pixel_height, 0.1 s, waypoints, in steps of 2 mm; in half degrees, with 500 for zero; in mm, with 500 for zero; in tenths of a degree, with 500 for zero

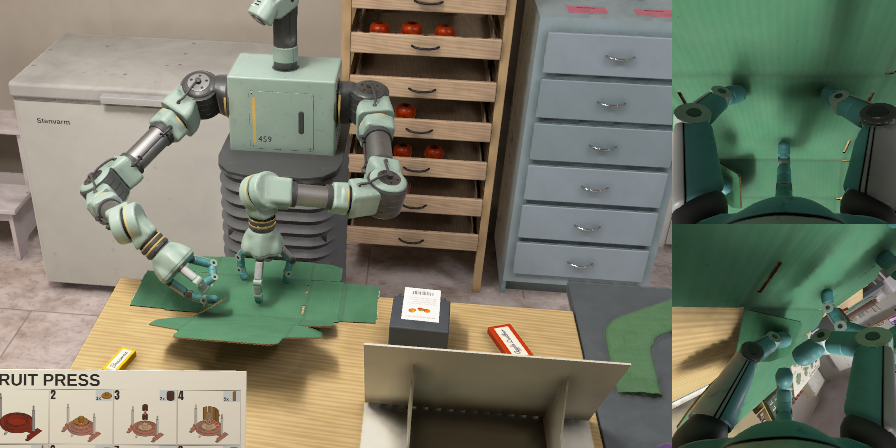R -246 1091 1507, 74 61 -27, 66 -74 12, 10, tips 0 1 146, 17 9 108, -16 10 108. L -144 1121 1607, -1 100 0, 91 1 41, 94, tips 0 55 147, 47 -28 147, -47 -27 146. Base. Camera 1938, 1 51 86, 100 -2 0

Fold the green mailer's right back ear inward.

R219311410499500499501t500500500i500500500m500500500 L263286403499500499506t500500499i501498501m496496500 B500499500
